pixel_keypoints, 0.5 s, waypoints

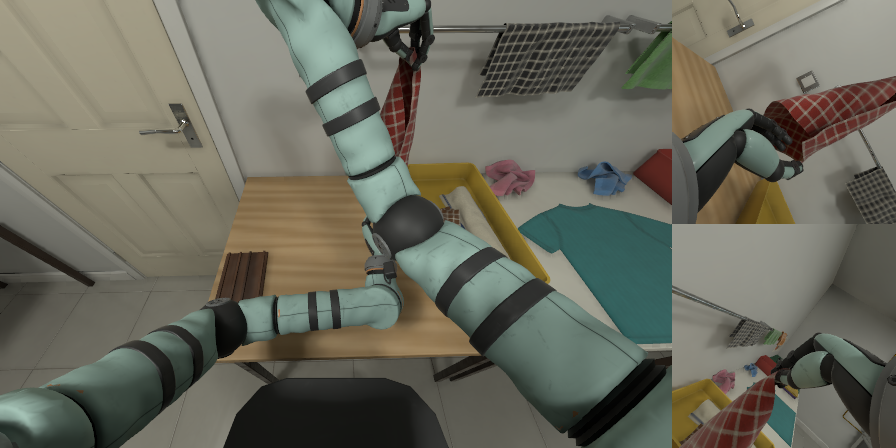R 118 -252 374, 47 25 84, 80 -52 -30, 0, tips 12 39 104, 18 44 106, 3 37 105. L 122 -34 534, 62 -77 15, 70 46 -55, 26, tips 13 -20 105, 18 -59 106, 4 -59 105. Base. Head 0 46. Camera 614, 0 -64 -77

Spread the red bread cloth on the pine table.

R553132500570261500581247500t505532480i497475486m502489492 L525532487568474483548459491t500501500m500500500 B500500500
